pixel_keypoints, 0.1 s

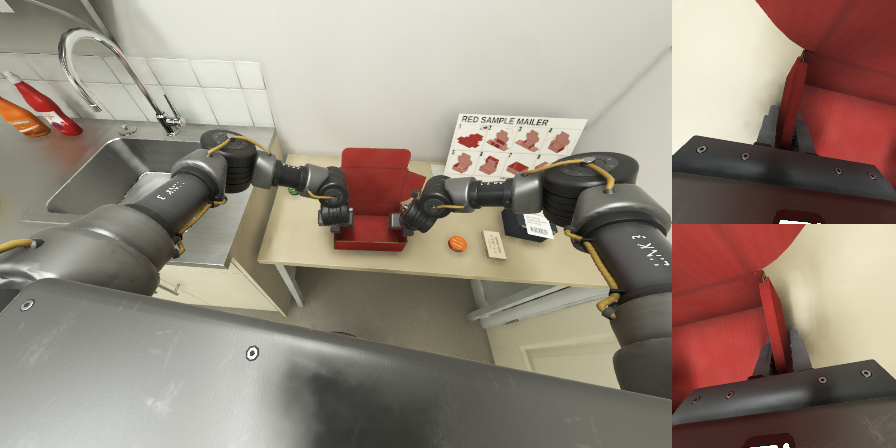R 225 6 802, 2 14 99, 100 3 -2, 18. L 2 -4 808, 2 14 99, 100 3 -3, 18. Base. Camera 697, 0 -55 -84

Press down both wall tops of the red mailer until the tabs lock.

R570497521554502519568502518 L499493520505499518494499517 B500500500
